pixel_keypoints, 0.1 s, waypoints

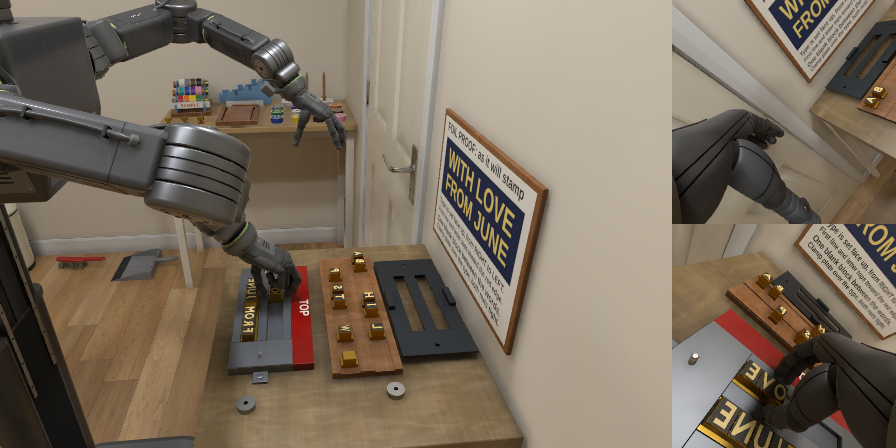R -112 122 885, 1 88 47, 100 -4 7, 32, tips 13 17 104, 20 62 106, 5 61 105, -8 34 54, -18 33 48. L -42 -182 1072, 0 88 47, -99 -8 14, 81, tips 13 10 103, 18 -89 104, 3 -90 105, -11 -90 102, -24 -88 86. Base. Camera 555, 0 -88 -47

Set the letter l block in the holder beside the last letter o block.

R436499488427585489452583489t500499500i500500500m500500500r500500502l500500501 L480298500459377500503381500 B500500500
